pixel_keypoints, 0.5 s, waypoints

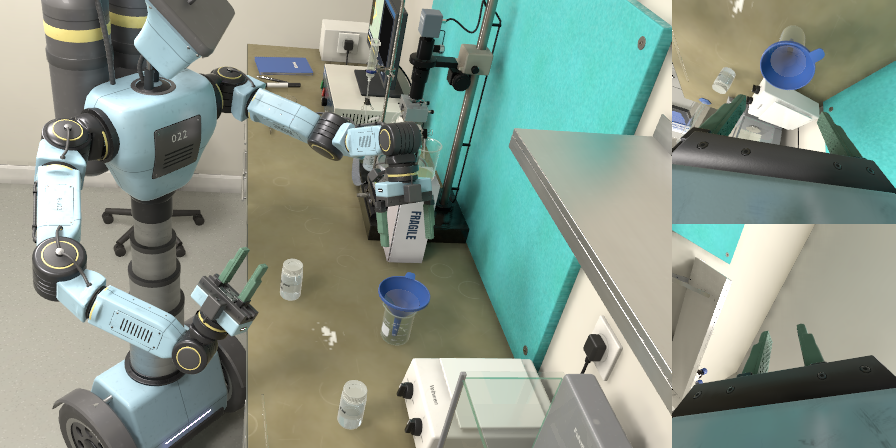R -148 67 1239, 53 -79 -30, -73 -61 32, 36. L 152 28 1504, 9 99 14, 89 -14 43, 100. Camera 1118, 12 -81 -57

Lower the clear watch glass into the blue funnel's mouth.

R382633500 L566431499593509499546521499
